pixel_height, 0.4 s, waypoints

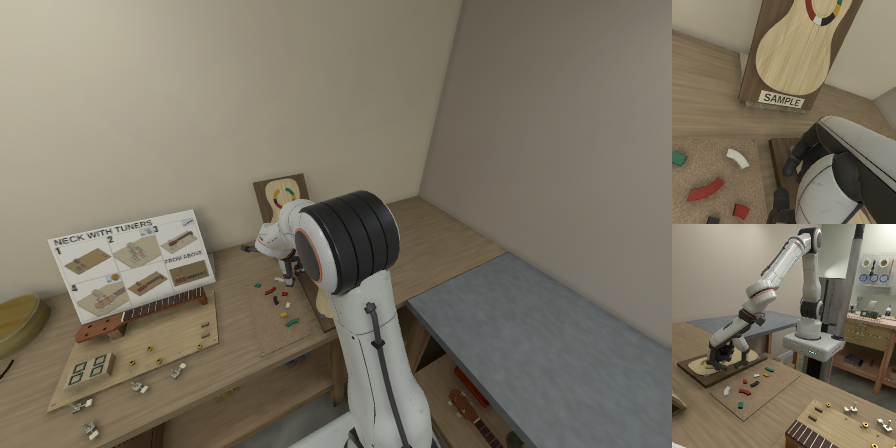R -150 680 598, 3 99 -14, 26 12 96, 8, tips 24 46 155, 25 88 157, 9 62 106, -14 57 94, -30 56 84. Base. Camera 725, 0 58 82, 100 0 0

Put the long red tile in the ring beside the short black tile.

R282282040501441507499t500500500i500500499m500500499r500500499l501500500
